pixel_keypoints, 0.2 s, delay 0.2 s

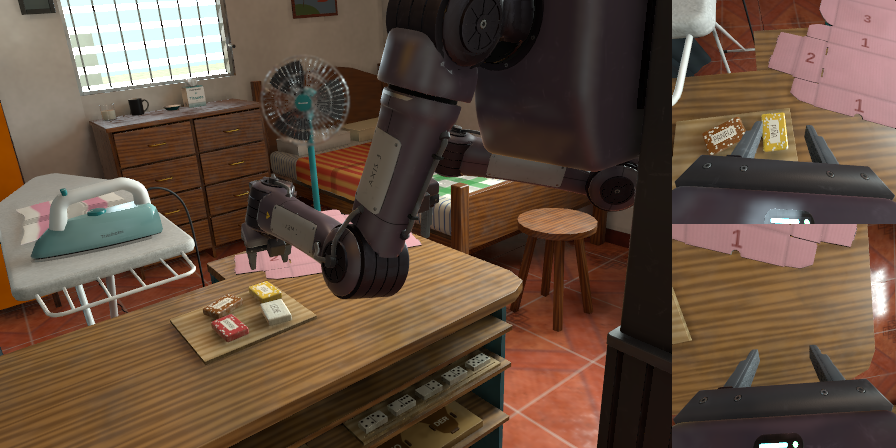R 152 26 1116, 4 87 49, 88 -27 39, 72. L -145 76 1149, -15 60 78, 92 -20 33, 60. Base. Camera 553, -9 -93 -35

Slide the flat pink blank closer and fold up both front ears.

R577460575565521604576516578 L424511557429552547420554566 B500500500
